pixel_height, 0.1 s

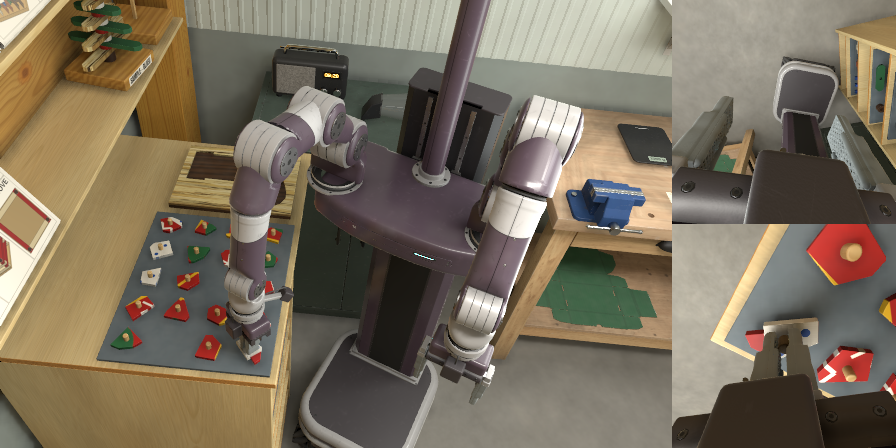R -109 1080 662, 0 100 -1, -65 1 76, 11. L 264 893 489, 0 100 0, -89 0 45, 94. Base. Camera 1127, 5 72 69, 100 -7 0

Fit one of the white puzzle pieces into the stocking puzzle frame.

R246330070501497500490 L446380235500500500500 B500500500
